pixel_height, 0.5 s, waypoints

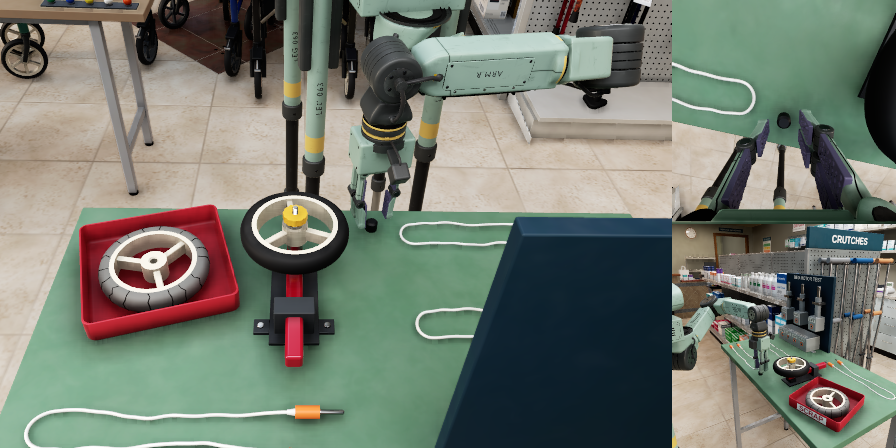R 95 627 715, 0 100 0, -96 0 -28, 37. Camera 670, 4 68 73, 100 -6 0

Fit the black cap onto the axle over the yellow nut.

R371217024500500500500
